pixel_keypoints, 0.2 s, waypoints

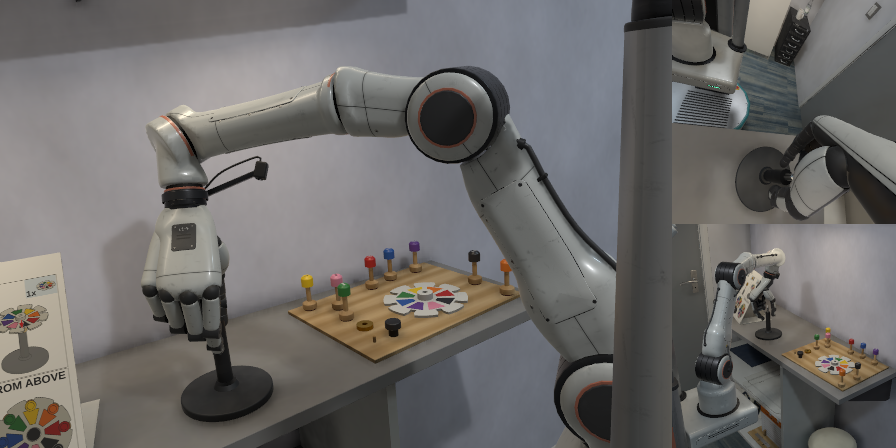R -180 162 843, 7 83 55, 7 54 -84, 19, tips 21 38 177, 22 95 178, 9 62 105, -14 58 92, -31 56 84. Base. Camera 469, -10 -96 -26

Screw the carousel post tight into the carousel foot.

R366564500383642502381672497t500500500i499500500m500500500r500499502l501500500 B500500500
